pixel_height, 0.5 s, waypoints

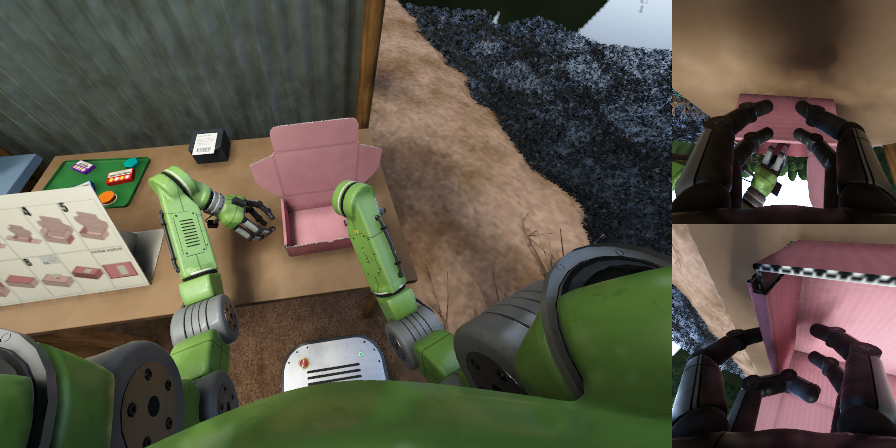R 89 626 426, 20 86 47, -93 31 -18, 47, tips 19 -26 138, 18 37 147, -18 38 146, -18 22 97. L -206 610 369, 61 79 8, -19 4 98, 24, tips 19 20 147, 18 -20 147, -18 -20 147, -18 20 146. Base. Camera 681, 0 85 52, 100 0 0

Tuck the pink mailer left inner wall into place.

R363212054500500500501t500499500i500500500m500500500r500500499 L267226063t500500500i500500500m500499500r500500501 B500500500
